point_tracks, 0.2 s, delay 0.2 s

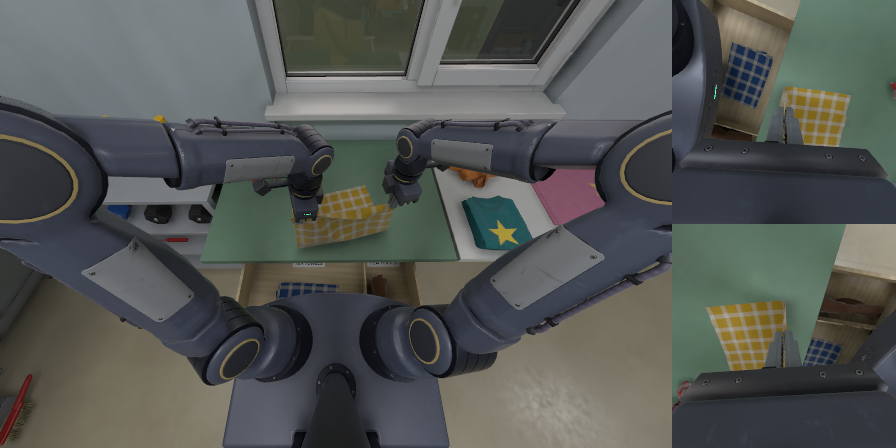R 163 -60 640, -1 47 88, 25 85 -45, 2. L -97 -15 581, -22 51 83, -26 -85 45, 2. Base. Head 0 60. Camera 1482, 0 -50 -87
0: (403.8, 174.1, 0.534)
1: (390.7, 198.9, 0.645)
2: (393.5, 205.2, 0.635)
10: (302.2, 187.8, 0.481)
11: (296.8, 213.9, 0.586)
12: (298.3, 221.0, 0.576)
base: (0.000, 0.000, 0.000)
head: (0.000, 1.050)

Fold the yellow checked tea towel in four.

0: (404.1, 181.7, 0.541)
1: (391.6, 206.0, 0.650)
2: (394.2, 211.7, 0.641)
10: (304.0, 195.8, 0.488)
11: (298.4, 221.4, 0.591)
12: (299.7, 228.0, 0.582)
